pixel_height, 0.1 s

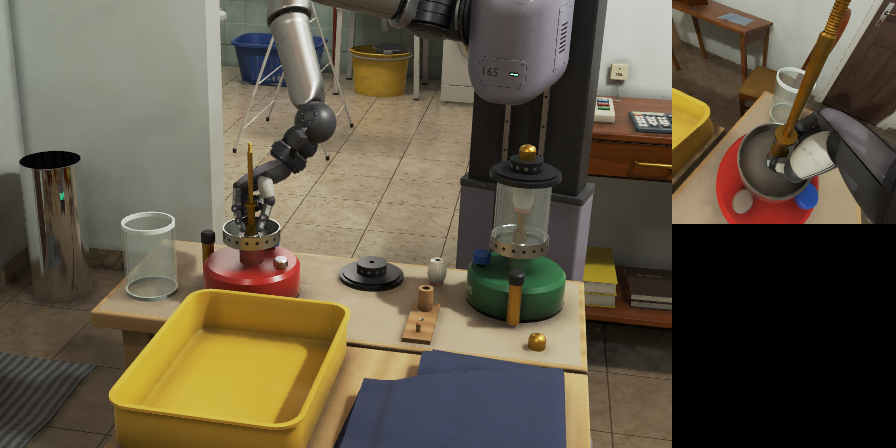R -130 596 1481, -4 84 -55, -96 12 25, 6, tips 10 25 104, 15 50 106, 5 37 53, -9 35 48. Base. Camera 720, 1 37 93, 100 -2 0

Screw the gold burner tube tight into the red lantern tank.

R249224124500500500494t509523491i503477490m500500500r500501499 B500500500
